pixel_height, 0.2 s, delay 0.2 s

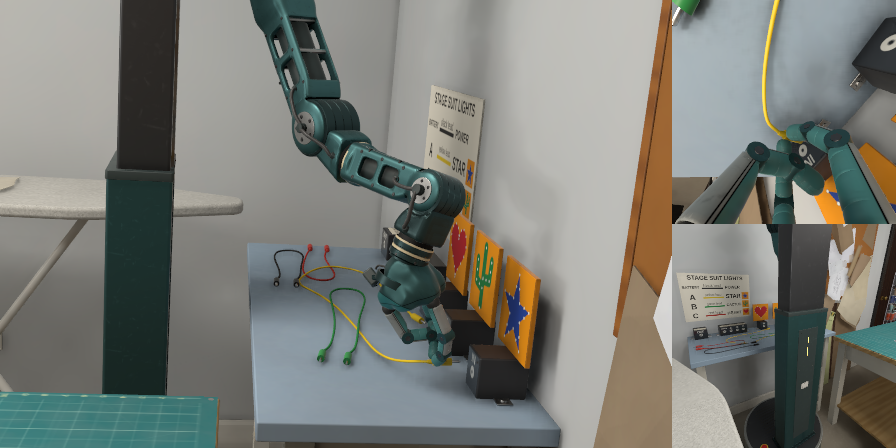R 174 448 1215, 36 93 4, 93 -36 11, 19, tips 0 29 104, 11 6 150, -10 6 149. Base. Camera 491, 2 21 98, 100 -7 0

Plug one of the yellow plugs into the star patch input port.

R431357041500499501485t500500500i485491489m515491489
